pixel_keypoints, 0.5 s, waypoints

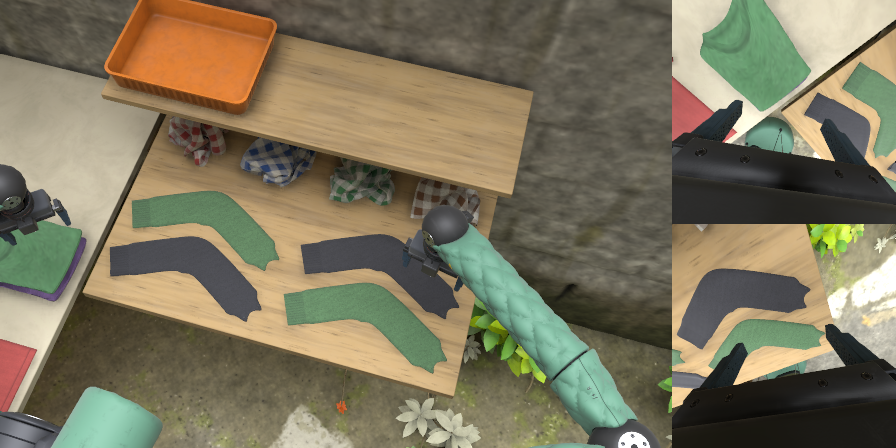R 207 105 1662, 0 47 88, 88 42 -22, 110. L -646 12 1687, -1 40 92, 92 -36 16, 110. Base. Camera 1705, 1 -46 -89

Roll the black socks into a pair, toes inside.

R601535500 L247485548300507533247543546 B500500500
